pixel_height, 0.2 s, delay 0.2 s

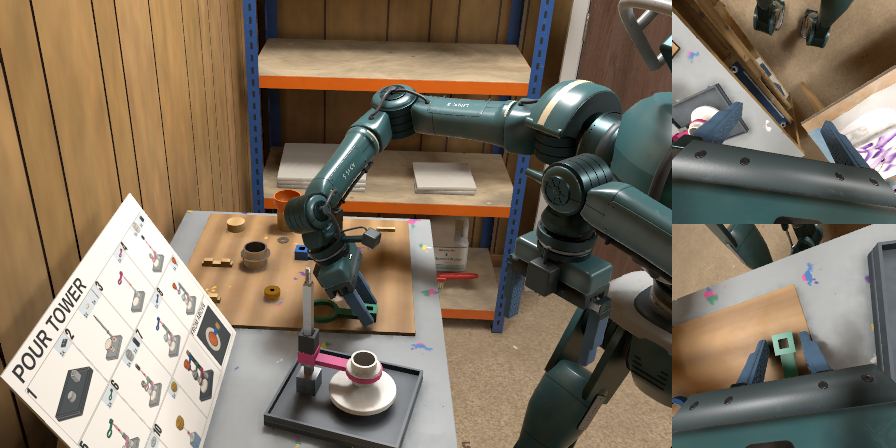R 64 728 1006, 50 86 -7, -15 0 -99, 44. L 279 556 726, 0 100 0, 60 0 -80, 110. Base. Camera 754, 1 49 87, 100 -1 0

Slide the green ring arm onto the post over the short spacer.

R367308026500500500458 L547329198
